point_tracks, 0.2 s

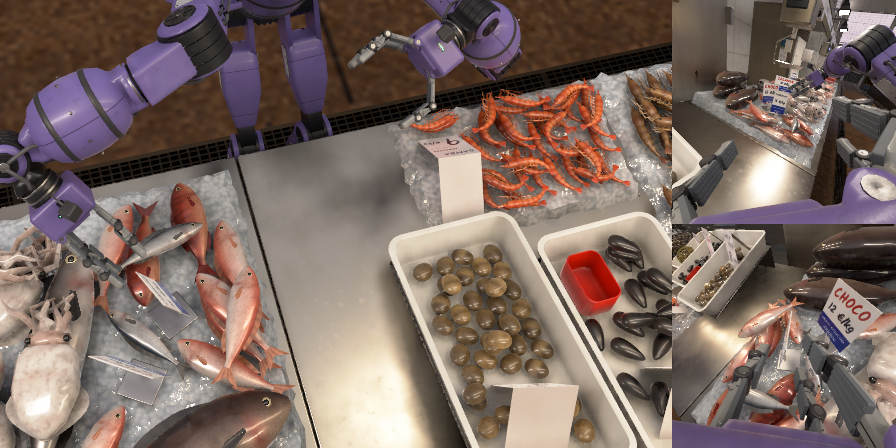R -356 58 1338, 59 64 49, -73 69 -3, 45. L 75 -230 1439, -75 64 -18, -61 -77 -20, 128. Camera 2509, 10 -39 -91
0: (68.2, 210.8, 1.279)
1: (136.3, 244.3, 1.339)
2: (107.9, 271.0, 1.337)
10: (425.5, 55.1, 1.461)
11: (352.1, 61.6, 1.424)
12: (401.1, 127.6, 1.453)

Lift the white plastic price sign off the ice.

0: (84.5, 222.8, 1.299)
1: (150.8, 255.6, 1.358)
2: (122.6, 282.0, 1.355)
10: (425.7, 55.3, 1.461)
11: (352.4, 61.7, 1.424)
12: (401.3, 127.8, 1.453)
